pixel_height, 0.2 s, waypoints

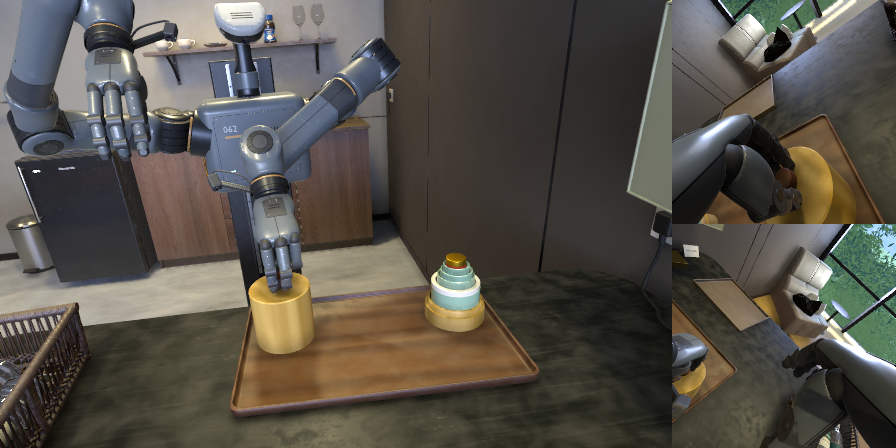R -302 91 604, 0 100 0, 29 0 -96, 96, tips 17 -13 122, 29 106 123, 6 107 125, -18 107 121. L -125 330 589, 0 100 -1, -30 1 95, 22, tips 17 -25 124, 25 -62 126, 6 -64 125, -13 -40 67. Camera 453, -3 38 93, 100 7 0

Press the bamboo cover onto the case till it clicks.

R139140362 L276277122500500500483t502481494i499509496m500508496r500500497
